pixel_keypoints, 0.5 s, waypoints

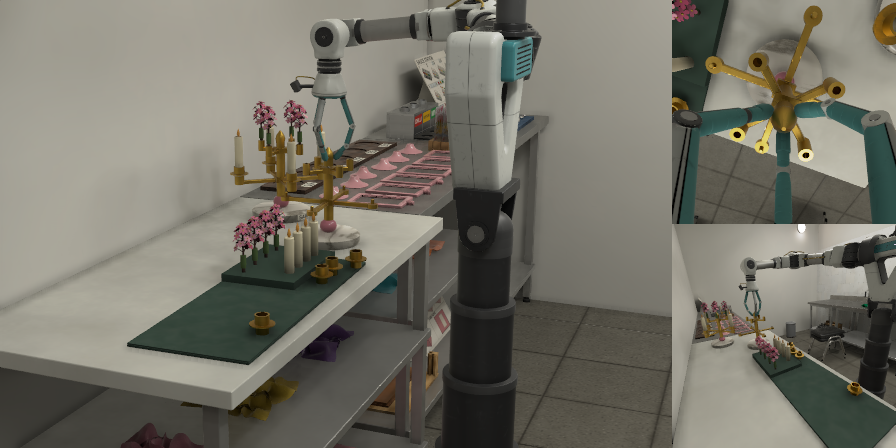R -17 -170 2561, 0 97 26, 48 -22 85, 22, tips 0 -18 199, 16 9 199, -14 7 199. Base. Camera 728, 0 -97 -26

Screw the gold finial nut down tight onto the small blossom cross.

R491324499486396507497397492t500514496i484491494m516490493 B500500500
